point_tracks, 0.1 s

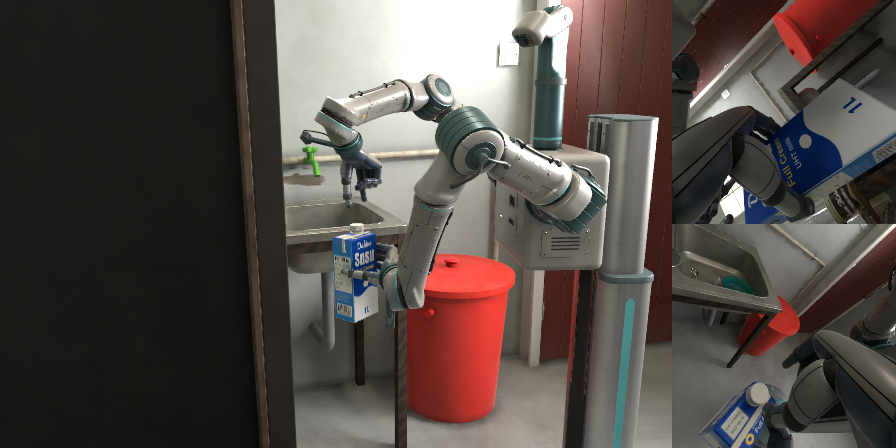R 49 -59 1334, 3 97 23, 52 -21 83, 32, tips 15 13 122, 15 82 123, 6 37 87, -9 31 79, -18 33 70. L 61 98 1334, -75 -13 64, -66 19 -73, 85, tips 16 7 122, 22 -95 122, 5 -91 123, -12 -91 119, -27 -91 104. Camera 406, -3 -97 -23
0: (355.1, 146.2, 1.307)
1: (350.7, 199.8, 1.313)
2: (361.5, 195.9, 1.356)
3: (0.015, 0.013, 0.122)
4: (0.015, 0.082, 0.123)
5: (0.006, 0.037, 0.087)
6: (-0.009, 0.031, 0.079)
7: (-0.018, 0.033, 0.070)
10: (404.1, 274.9, 1.256)
11: (346.9, 270.6, 1.296)
12: (375.0, 259.7, 1.372)
13: (0.016, 0.007, 0.122)
14: (0.022, -0.095, 0.122)
15: (0.005, -0.091, 0.123)
16: (-0.012, -0.091, 0.119)
17: (-0.027, -0.091, 0.104)

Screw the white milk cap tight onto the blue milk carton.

0: (355.6, 146.1, 1.306)
1: (351.0, 199.7, 1.312)
2: (361.9, 195.8, 1.355)
3: (0.015, 0.012, 0.122)
4: (0.015, 0.083, 0.123)
6: (-0.009, 0.031, 0.078)
7: (-0.018, 0.033, 0.071)
10: (404.2, 274.4, 1.256)
11: (349.2, 269.0, 1.300)
12: (373.2, 259.8, 1.365)
13: (0.010, -0.042, 0.118)
14: (0.021, -0.076, 0.124)
15: (0.005, -0.077, 0.122)
16: (-0.011, -0.085, 0.119)
17: (-0.027, -0.089, 0.105)
